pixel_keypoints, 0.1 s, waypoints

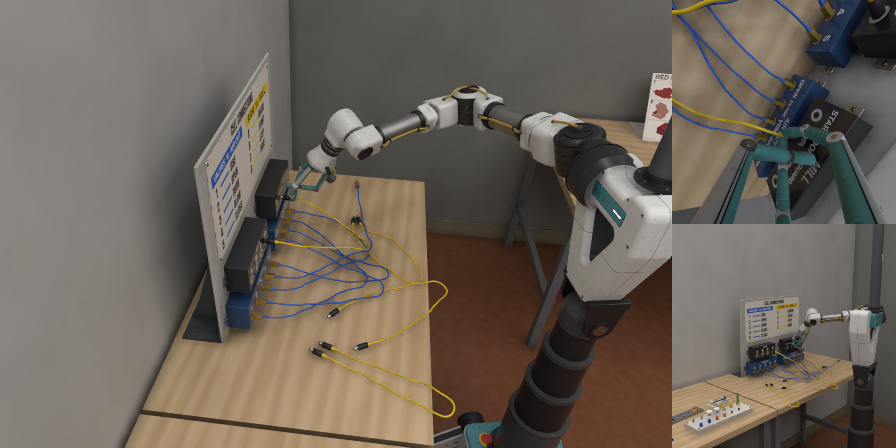R -124 -79 1569, -52 63 58, -84 -50 -21, 23, tips 0 41 169, 6 1 198, -8 2 199. Base. Camera 1052, 3 -79 -61

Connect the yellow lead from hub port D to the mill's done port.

R478421502463467502446449497t500500500i471498488m530498488 B500500500
